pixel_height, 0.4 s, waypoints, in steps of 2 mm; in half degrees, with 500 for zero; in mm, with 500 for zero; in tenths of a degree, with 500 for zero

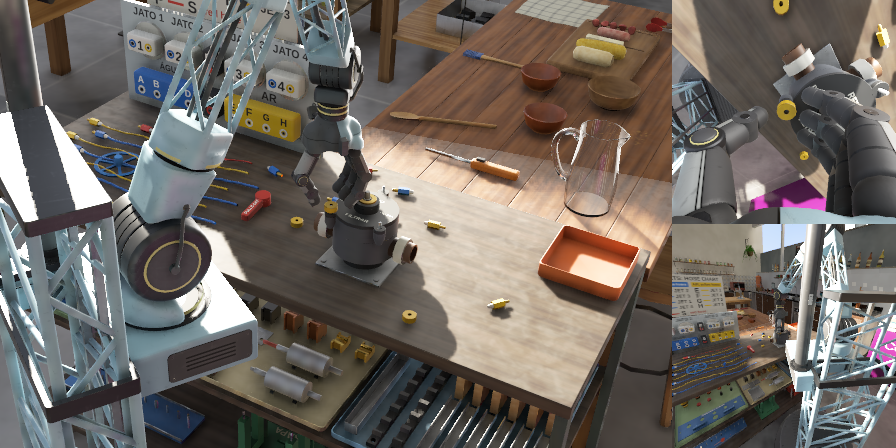R 25 1019 1624, 0 100 0, 92 0 38, 40, tips 0 -32 176, 30 30 178, 0 31 178, -30 30 178. Base. Camera 2010, 2 56 83, 100 -4 0

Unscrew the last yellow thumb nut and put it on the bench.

R329191495500590500499t500499500i500499500m500500500r500499500 B500500500
